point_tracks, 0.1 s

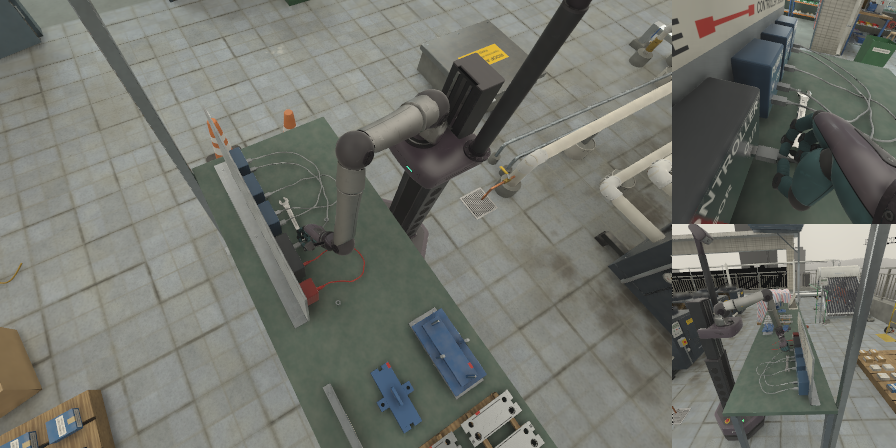R -131 75 1276, -48 51 71, -38 -86 35, 0, tips 18 37 106, 22 53 108, 6 43 71, -10 40 63, -21 39 57. Base. Camera 1227, 5 -43 -90
0: (314.5, 226.9, 1.191)
1: (301.5, 245.0, 1.273)
2: (299.7, 240.4, 1.280)
3: (0.018, 0.037, 0.106)
4: (0.022, 0.053, 0.108)
5: (0.006, 0.043, 0.071)
6: (-0.010, 0.040, 0.063)
7: (-0.021, 0.039, 0.057)
base: (0.000, 0.000, 0.000)

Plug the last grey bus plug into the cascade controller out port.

0: (313.9, 227.2, 1.189)
1: (301.0, 245.3, 1.271)
2: (299.2, 240.6, 1.279)
3: (0.019, 0.045, 0.102)
4: (0.021, 0.045, 0.103)
5: (0.006, 0.043, 0.069)
6: (-0.010, 0.040, 0.061)
7: (-0.020, 0.040, 0.054)
